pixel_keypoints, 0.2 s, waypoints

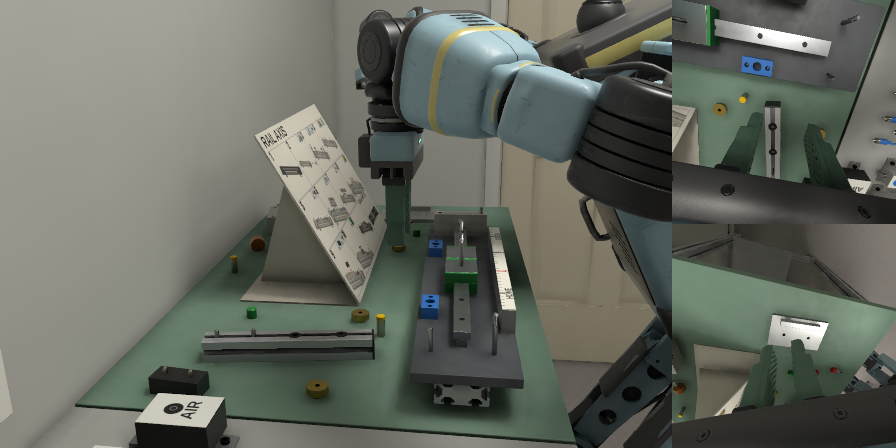R 113 -245 1521, 9 99 8, 96 -11 27, 16. L 76 6 784, 3 96 28, -23 28 -93, 42. Base. Camera 1268, -3 -96 -28

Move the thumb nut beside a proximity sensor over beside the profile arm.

R565265477560345483574343483 L547391560542541560553519555 B500500500
